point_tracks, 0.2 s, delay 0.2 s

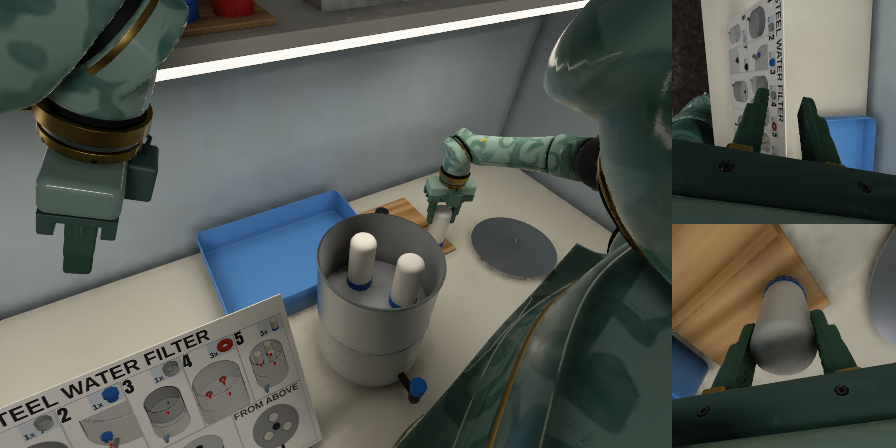R 271 -16 1017, -4 72 69, 100 -3 9, 47. L -227 18 351, -45 67 59, -26 -73 63, 28. Base. Camera 784, 3 -72 -69
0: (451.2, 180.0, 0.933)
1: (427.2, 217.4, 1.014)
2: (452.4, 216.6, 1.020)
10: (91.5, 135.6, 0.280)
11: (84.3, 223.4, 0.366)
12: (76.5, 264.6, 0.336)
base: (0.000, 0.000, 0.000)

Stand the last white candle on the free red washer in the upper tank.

0: (453.0, 174.1, 0.917)
1: (430.4, 212.5, 0.998)
2: (452.2, 211.8, 1.003)
10: (91.6, 135.5, 0.280)
11: (84.3, 223.3, 0.366)
12: (76.6, 264.5, 0.336)
